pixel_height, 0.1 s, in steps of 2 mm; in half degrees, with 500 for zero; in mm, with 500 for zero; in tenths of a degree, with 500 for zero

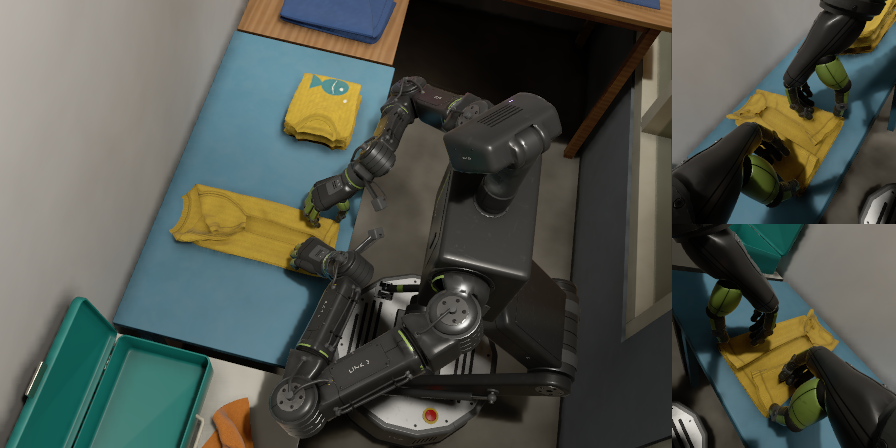R 78 1415 744, 1 100 -10, -98 -1 -22, 35, tips 15 22 124, 21 72 125, 4 72 125, -12 73 122, -28 75 109. L 57 1417 633, 4 99 10, 77 4 -64, 34, tips 15 -22 125, 21 -72 126, 4 -72 125, -12 -73 122, -28 -74 109. Base. Camera 2234, 6 89 46, 100 -7 0

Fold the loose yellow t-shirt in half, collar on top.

R326219409500500500501t500499500i500500500m500500500r500499500l501500500 L317262408500500500499t500500500i500500500m500500500r500500500l500500500 B500500500
